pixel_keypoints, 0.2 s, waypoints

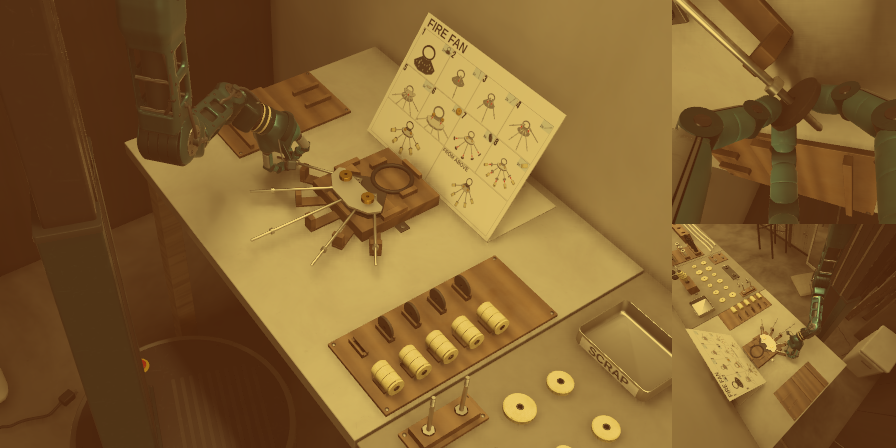R -99 -150 1931, 21 35 91, -97 -2 23, 15, tips 0 -11 153, 24 14 152, -7 4 152. Base. Camera 1324, 1 -70 -71

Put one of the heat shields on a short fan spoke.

R441359499460396500451396499t500510495i500500500m506496496 B500500500
